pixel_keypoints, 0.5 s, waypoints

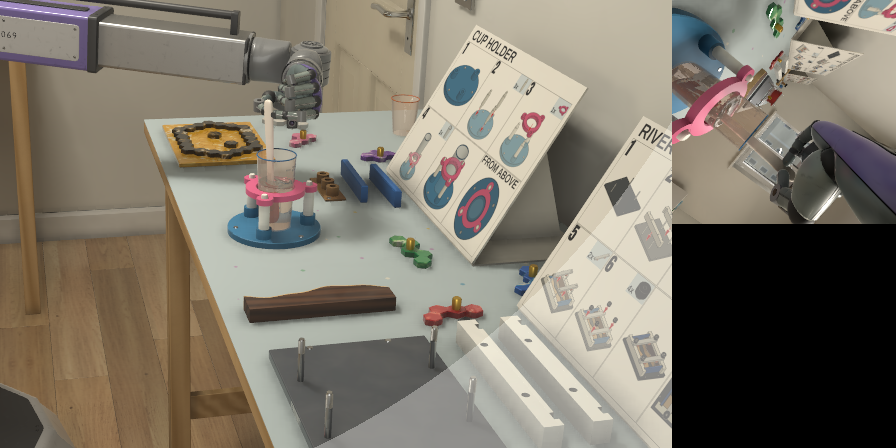R -106 -166 1666, -70 25 -66, 71 29 -64, 0, tips 18 37 104, 19 58 104, 7 33 70, -8 29 64, -17 31 56. Base. Camera 659, 4 -93 -37

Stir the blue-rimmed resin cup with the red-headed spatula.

R506315496445334496454339496t499502498i501494497m500500500r500500499l501500501 B500500500
